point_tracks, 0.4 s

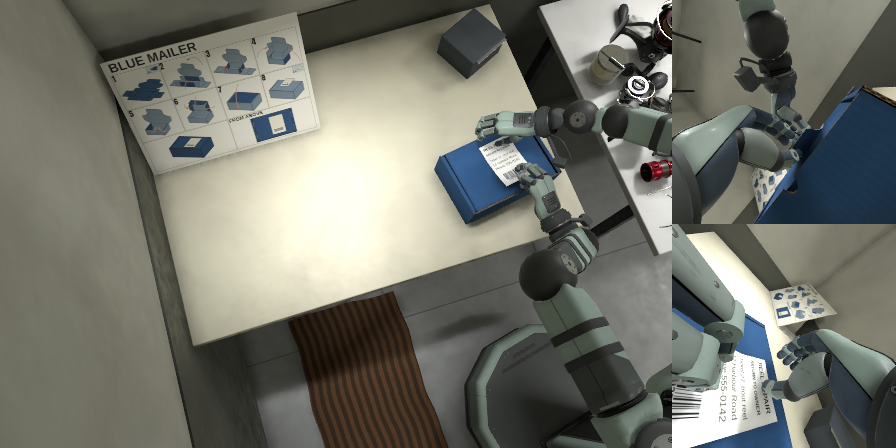R 348 -190 1290, -33 21 92, -93 -24 -28, 35, tips 12 16 105, 18 63 105, 3 64 105, -11 64 102. L 411 -111 1263, -46 -50 74, 19 75 63, 14, tips 13 -26 105, 20 -52 105, 6 -53 105, -8 -34 55. Base. Camera 1291, -1 -28 -96
0: (522.3, 118.9, 1.179)
1: (499.3, 142.6, 1.297)
2: (478.4, 135.8, 1.282)
3: (0.012, 0.016, 0.105)
4: (0.018, 0.063, 0.105)
5: (0.003, 0.064, 0.105)
6: (-0.011, 0.064, 0.102)
10: (561.4, 198.3, 1.175)
11: (520.6, 179.3, 1.274)
12: (520.8, 166.7, 1.252)
13: (0.013, -0.026, 0.105)
14: (0.020, -0.052, 0.105)
15: (0.006, -0.053, 0.105)
16: (-0.008, -0.034, 0.055)
base: (0.000, 0.000, 0.000)

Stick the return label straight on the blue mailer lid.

0: (521.6, 120.6, 1.187)
1: (499.9, 144.4, 1.306)
2: (477.1, 137.0, 1.289)
3: (0.010, 0.010, 0.105)
5: (0.003, 0.063, 0.106)
10: (564.3, 203.2, 1.171)
11: (523.2, 183.8, 1.270)
12: (523.5, 171.3, 1.249)
13: (0.012, -0.025, 0.105)
